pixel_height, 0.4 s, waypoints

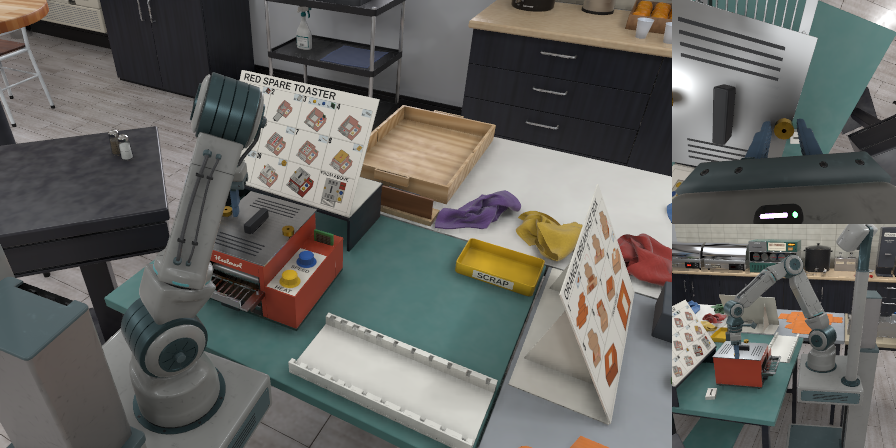R -256 726 1082, 1 100 0, -99 1 13, 36. Base. Camera 913, 0 58 82, 100 0 0

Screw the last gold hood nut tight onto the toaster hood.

R225209188500531500464
